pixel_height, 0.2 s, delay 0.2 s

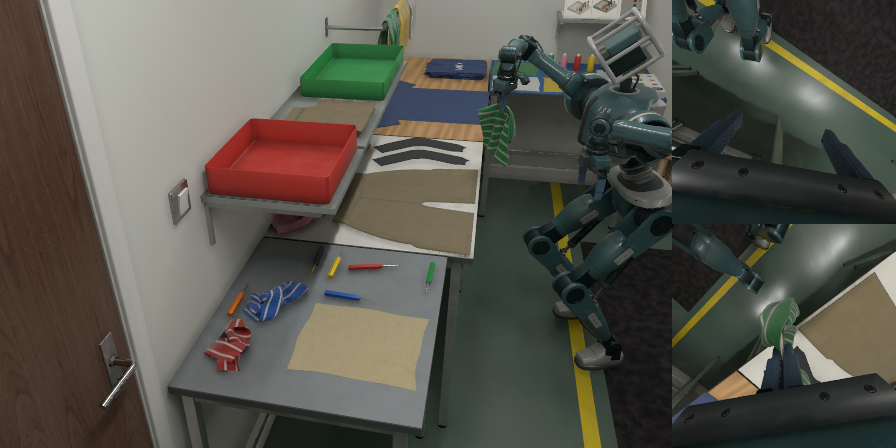R 612 835 2241, 0 100 0, -63 0 -78, 2. L 779 914 1744, 0 100 0, 8 0 -100, 110. Base. Camera 1095, -1 51 86, 100 3 0

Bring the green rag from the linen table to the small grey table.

R502109261500500500498 L589186181 B520565487
